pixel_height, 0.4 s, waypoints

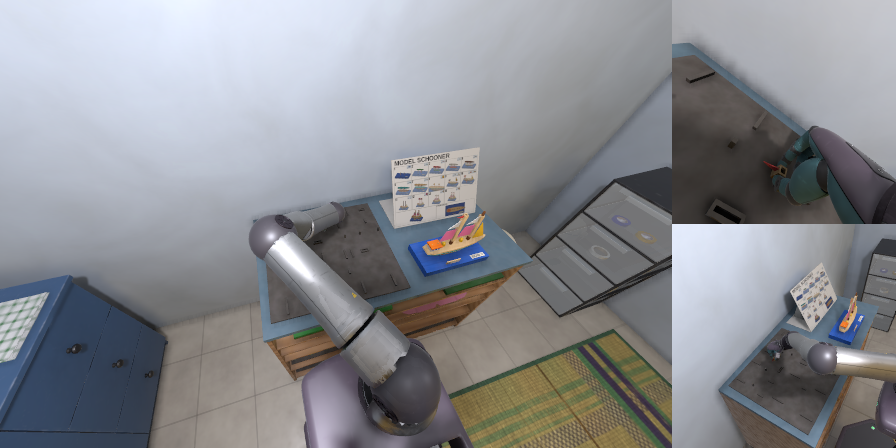R -51 782 689, -1 100 5, -26 -5 97, 1, tips 15 35 124, 16 57 126, 7 43 71, -10 41 63, -21 40 57. Base. Head -16 47. Camera 811, 0 74 67, 100 0 0

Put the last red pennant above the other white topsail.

R322221061500500500499t502516494i502484493m500500496r500500496l500500498 B500500500
